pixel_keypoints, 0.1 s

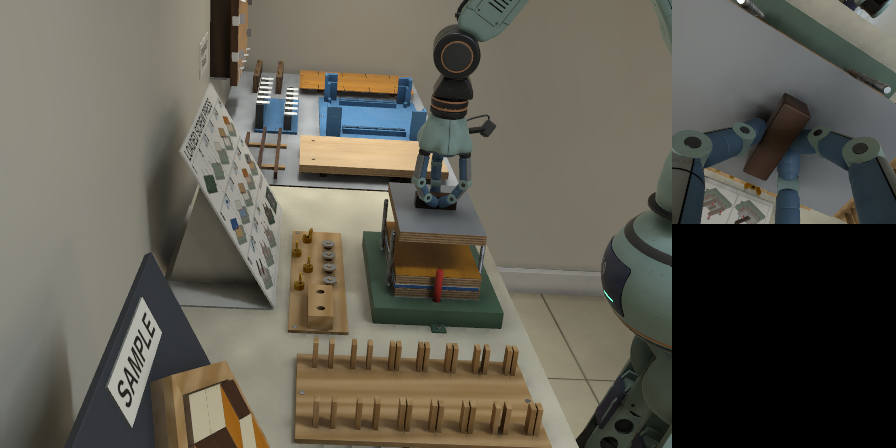R 171 -43 1427, -7 90 42, 1 42 -91, 14, tips 0 -24 147, 8 8 143, -7 8 143. Base. Camera 671, 7 -92 -40

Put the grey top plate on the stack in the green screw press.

R608364501598461497599468506t500526487i502485497m499483496
